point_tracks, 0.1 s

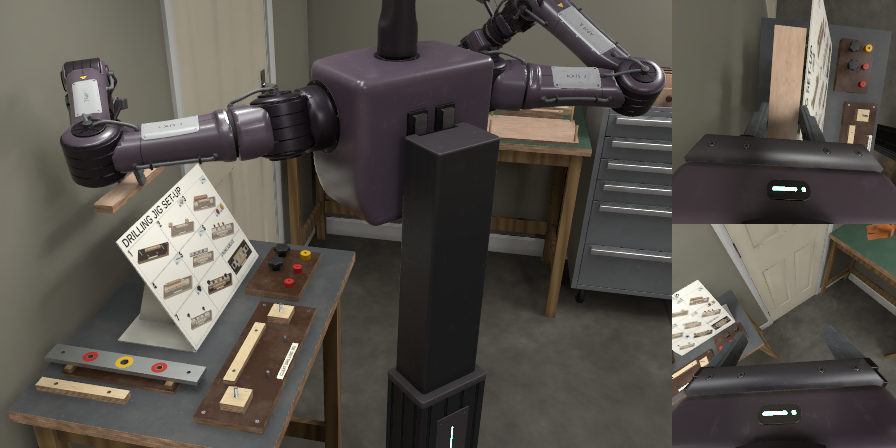R 294 -397 1690, -58 36 74, 68 -29 67, 110. L -460 -103 1537, 10 62 78, 97 11 -21, 43. Base. Camera 968, -1 -88 -47
0: (490.8, 34.6, 1.601)
1: (439.3, 65.3, 1.646)
2: (469.1, 58.5, 1.733)
10: (110.6, 138.9, 1.444)
11: (142.5, 178.4, 1.531)
12: (116.9, 175.8, 1.544)
base: (0.000, 0.000, 0.000)

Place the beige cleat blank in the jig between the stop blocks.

0: (490.4, 34.7, 1.602)
1: (438.8, 65.3, 1.646)
2: (468.7, 58.5, 1.734)
10: (110.3, 139.1, 1.444)
11: (139.9, 178.3, 1.533)
12: (118.7, 176.1, 1.543)
base: (-0.004, -0.001, 0.000)
